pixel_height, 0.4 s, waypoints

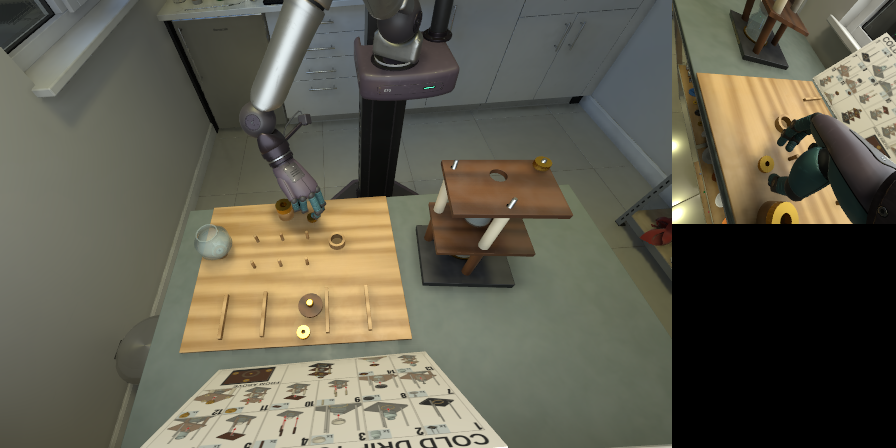R -99 594 479, 0 100 0, 68 0 -74, 40, tips 15 19 124, 24 74 125, 6 74 125, -10 40 66, -21 38 59. Base. Camera 662, -4 82 58, 100 5 0

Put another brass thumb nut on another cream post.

R310216022500500500500t500500500i500500500m500500500r500500500l500500500 B500500500
